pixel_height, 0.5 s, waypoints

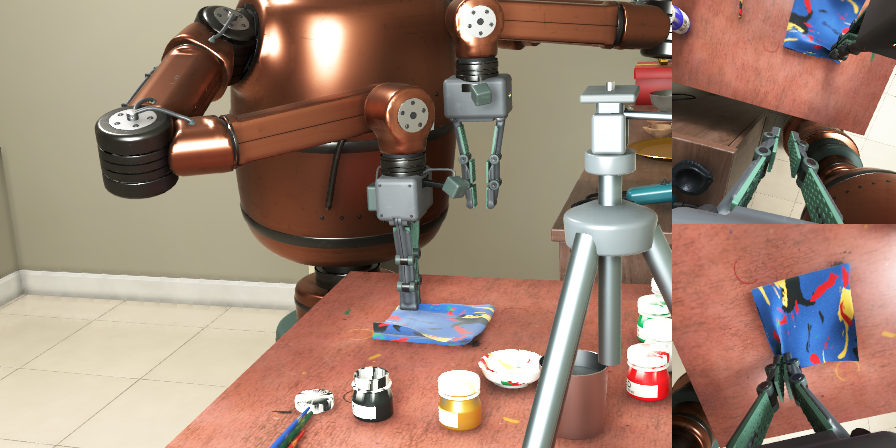R 75 487 1404, 0 100 0, -32 0 -95, 2. L 200 381 1555, 1 100 0, -95 1 32, 18. Camera 511, -2 26 97, 100 7 0

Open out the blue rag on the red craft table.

R427270078500500500498 L452223104
